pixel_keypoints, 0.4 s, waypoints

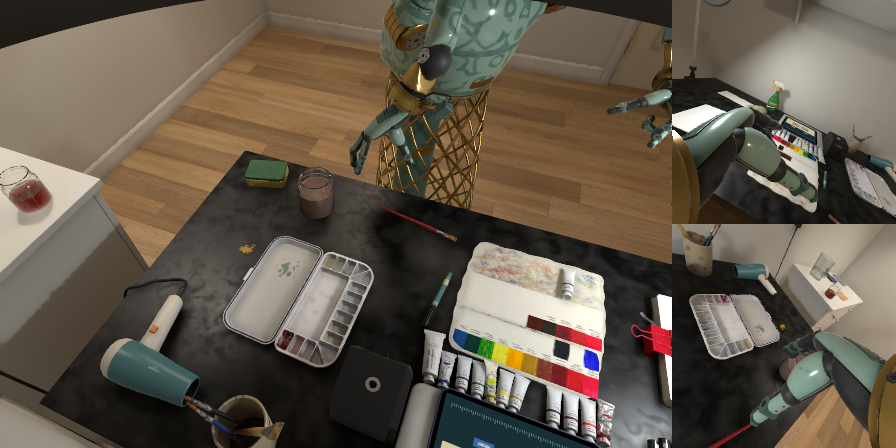R 89 -111 790, 15 76 63, -99 13 7, 81, tips 13 -10 103, 18 89 104, 3 90 105. L 516 -170 731, -89 44 13, -27 -74 62, 61, tips 13 11 103, 13 -89 104, 5 -37 63. Camera 1475, -2 -64 -77

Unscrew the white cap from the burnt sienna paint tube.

R646417456621444533612506458 L858304500777334500810375500t500500500i501500500m500500500
